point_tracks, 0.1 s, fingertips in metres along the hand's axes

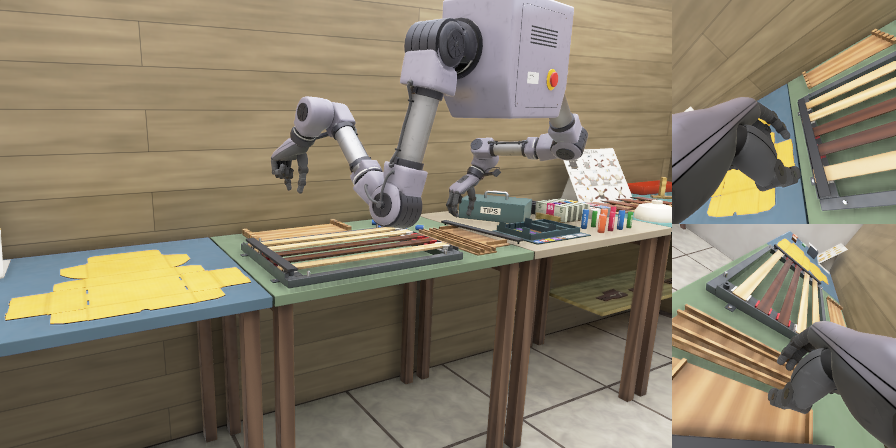R 461 -42 1831, 3 97 23, -95 10 -30, 37, tips 15 21 124, 23 73 126, 5 73 125, -11 40 66, -27 37 59. L -115 -100 1348, -1 97 23, 68 17 -71, 26, tips 15 -18 124, 23 -75 125, 5 -43 74, -11 -40 66, -27 -38 59. Base. Camera 462, 0 -98 -22
0: (462.1, 178.9, 1.803)
1: (467.9, 210.9, 1.839)
2: (454.3, 212.3, 1.822)
3 thumb: (0.015, 0.021, 0.124)
4 index: (0.023, 0.073, 0.126)
5 middle: (0.005, 0.073, 0.125)
6 ring: (-0.011, 0.040, 0.066)
7 little: (-0.027, 0.037, 0.059)
10: (291.7, 140.8, 1.321)
11: (297.6, 187.0, 1.331)
12: (287.0, 185.0, 1.364)
13 thumb: (0.015, -0.018, 0.124)
14 index: (0.023, -0.075, 0.125)
15 middle: (0.005, -0.043, 0.074)
16 ring: (-0.011, -0.040, 0.066)
17 little: (-0.027, -0.038, 0.059)
base: (0.000, 0.000, 0.000)

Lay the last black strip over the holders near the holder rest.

0: (469.7, 179.0, 1.821)
1: (474.4, 210.5, 1.860)
2: (462.0, 212.1, 1.837)
3 thumb: (0.015, 0.020, 0.124)
4 index: (0.022, 0.073, 0.126)
7 little: (-0.027, 0.038, 0.059)
10: (291.7, 140.9, 1.321)
11: (297.8, 187.0, 1.332)
12: (287.1, 185.0, 1.364)
13 thumb: (0.014, -0.019, 0.124)
